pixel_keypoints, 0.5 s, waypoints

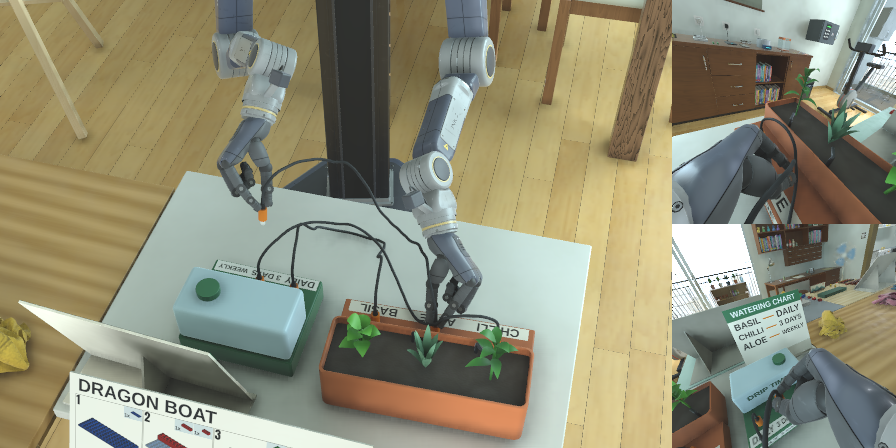R -126 -37 1483, 37 92 9, -88 38 -29, 0, tips 15 35 125, 16 54 126, 7 44 67, -10 41 60, -22 41 54. L 167 153 1466, -35 93 13, -85 -37 38, 0, tips 16 -36 125, 16 -54 126, 7 -44 65, -10 -42 58, -21 -41 53. Base. Camera 2045, -5 -66 -75

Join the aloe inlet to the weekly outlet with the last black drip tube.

R395363500429460501416469500t501506499i501494498m500500500r500500500l500501499 L628536499592631501609643498t499508499i499487499m500501508r500503506l501502505 B500500500
